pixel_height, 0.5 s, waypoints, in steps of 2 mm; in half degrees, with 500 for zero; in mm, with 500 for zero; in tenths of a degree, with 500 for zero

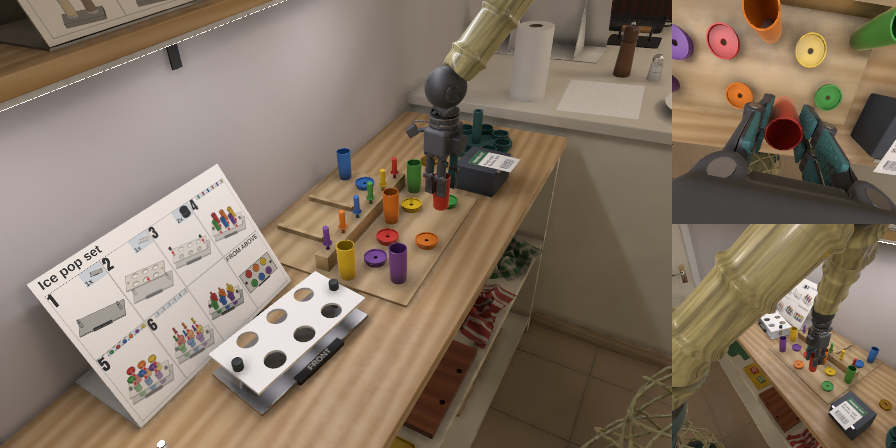R 192 633 1034, -1 100 0, 65 0 76, 35. Base. Camera 1616, -5 58 82, 100 8 0

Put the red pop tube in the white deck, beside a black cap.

R408181520500500500490 B500500500
